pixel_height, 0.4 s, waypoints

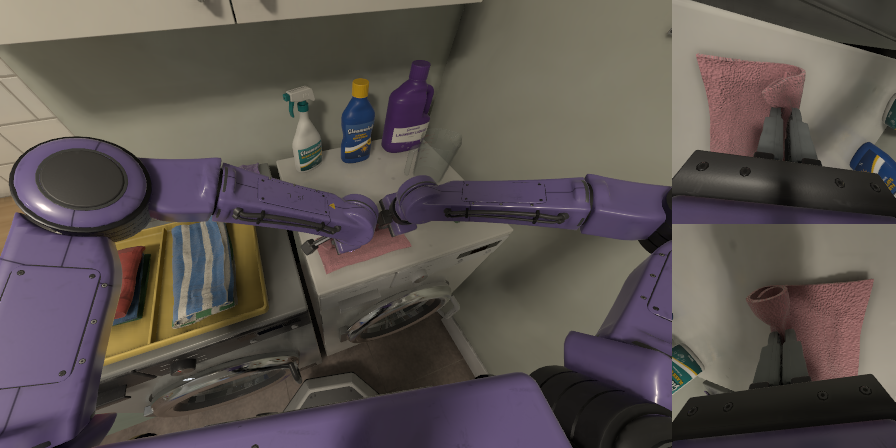R 131 522 410, -16 89 43, 30 46 -84, 7. L 1 523 362, -15 89 43, -30 -46 83, 10. Base. Head -8 52. Camera 565, 0 79 61, 100 0 0

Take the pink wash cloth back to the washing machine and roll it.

R385230033527500511501 L338244033526499509495 B500500500
